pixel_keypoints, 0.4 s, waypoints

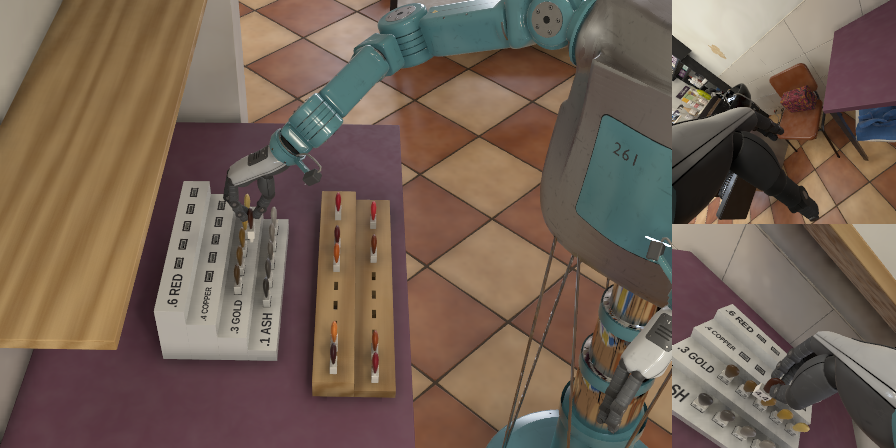R -150 -21 1588, -7 74 67, -100 -7 -3, 5, tips 15 36 124, 24 56 125, 6 57 125. L 394 225 1205, 0 74 67, 72 -47 51, 96, tips 15 12 123, 21 -106 124, 4 -106 125. Base. Camera 1247, 0 -74 -67

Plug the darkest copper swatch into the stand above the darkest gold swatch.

R372439480379519481367519481t502518493i498491497m499492497 L814662500 B500500500
